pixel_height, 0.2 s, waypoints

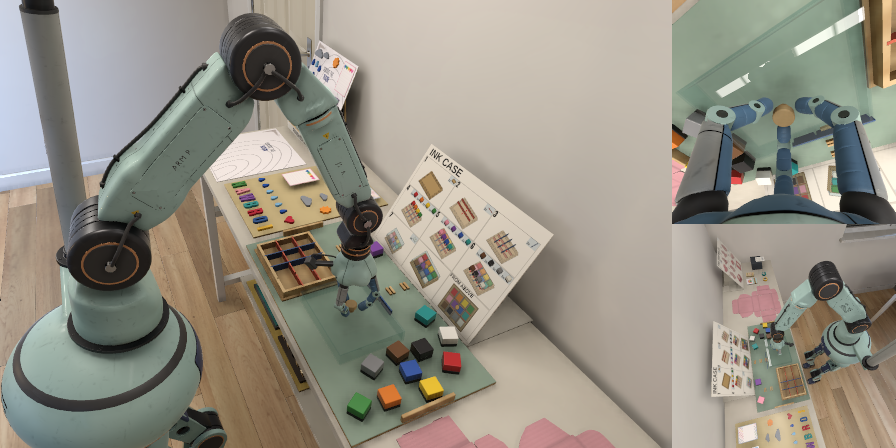R 63 777 768, 0 100 0, 52 0 86, 30, tips 0 -23 147, 20 12 146, -20 11 147. Base. Camera 836, 2 59 81, 100 -4 0

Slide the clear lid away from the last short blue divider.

R350304057500500500477t500503499i493497500m504498500 B500500500
